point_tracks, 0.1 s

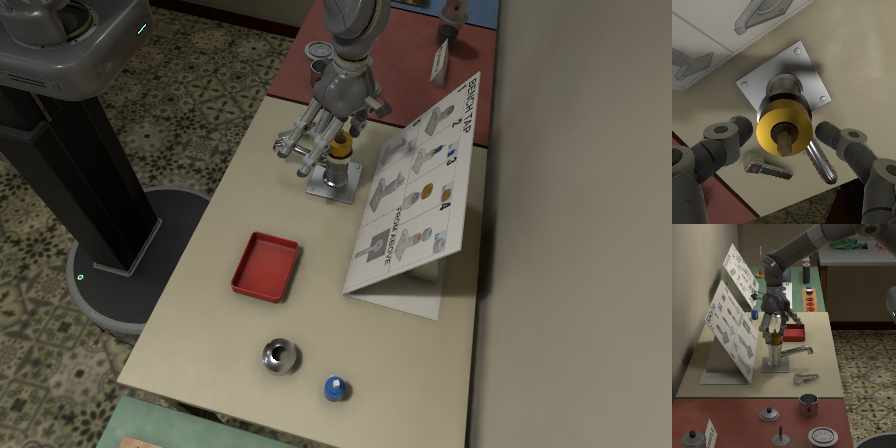R 10 -179 885, -8 54 84, -75 53 -41, 58, tips 0 -42 176, 30 125 157, 0 40 178, -30 125 157. Camera 786, 8 -54 -84
0: (345.3, 90.6, 0.785)
1: (353.5, 128.5, 0.901)
2: (325.4, 145.3, 0.870)
3: (0.000, -0.042, 0.176)
4: (0.030, 0.125, 0.157)
5: (0.000, 0.040, 0.178)
6: (-0.030, 0.125, 0.157)

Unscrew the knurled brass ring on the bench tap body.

0: (345.3, 91.0, 0.785)
1: (353.4, 134.8, 0.892)
2: (325.7, 139.5, 0.879)
3: (0.000, -0.034, 0.176)
4: (0.030, 0.125, 0.158)
5: (0.000, 0.030, 0.178)
6: (-0.030, 0.124, 0.157)
